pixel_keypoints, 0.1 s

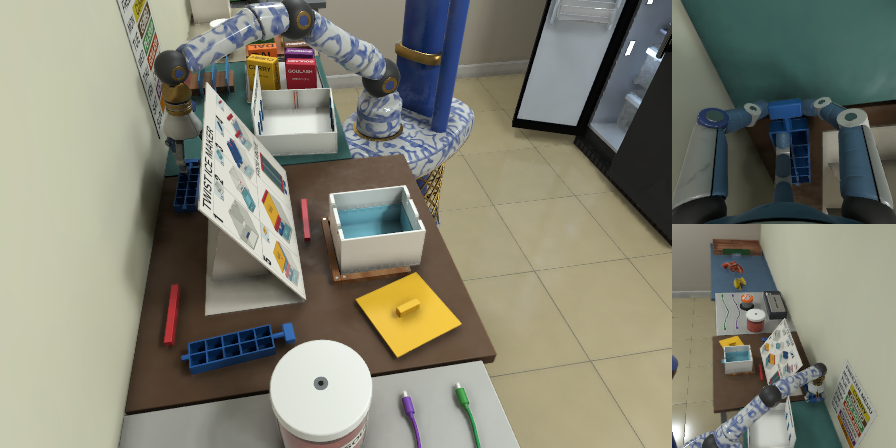R -373 -153 1194, -5 75 66, 86 37 -36, 38, tips 0 -27 145, 25 14 146, -22 11 145. Base. Camera 731, -1 -73 -69

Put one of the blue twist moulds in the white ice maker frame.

R345336490346396488359404492t500511496i482490492m515496494 B500500500
